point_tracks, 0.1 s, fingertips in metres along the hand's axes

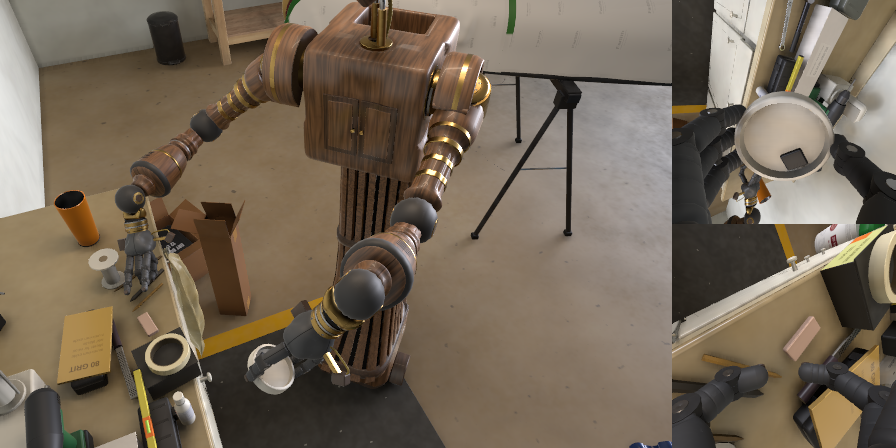R -511 160 1373, 16 97 17, 4 17 -98, 24, tips 0 -22 129, 23 103 129, 0 20 131, -23 101 130. L -107 248 869, -61 61 51, -62 3 -78, 78, tips 0 49 144, 23 -41 146, 0 -47 146, -23 -42 146. Camera 1165, 1 -71 -70
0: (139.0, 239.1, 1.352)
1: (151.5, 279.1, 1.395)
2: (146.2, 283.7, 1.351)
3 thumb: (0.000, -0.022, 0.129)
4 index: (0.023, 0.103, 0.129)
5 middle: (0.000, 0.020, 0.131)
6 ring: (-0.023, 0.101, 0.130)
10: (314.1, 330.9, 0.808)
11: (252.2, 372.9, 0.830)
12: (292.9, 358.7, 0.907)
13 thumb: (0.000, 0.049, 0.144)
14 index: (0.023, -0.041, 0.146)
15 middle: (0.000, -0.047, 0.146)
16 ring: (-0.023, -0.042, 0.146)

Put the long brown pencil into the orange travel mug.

0: (136.9, 235.6, 1.350)
1: (151.4, 272.1, 1.411)
2: (149.5, 278.3, 1.370)
4 index: (0.023, 0.103, 0.128)
6 ring: (-0.023, 0.103, 0.129)
10: (314.2, 330.6, 0.807)
11: (255.4, 371.4, 0.835)
12: (290.0, 359.5, 0.900)
13 thumb: (0.000, -0.002, 0.128)
14 index: (0.023, -0.012, 0.140)
15 middle: (0.000, -0.016, 0.141)
16 ring: (-0.023, -0.012, 0.140)
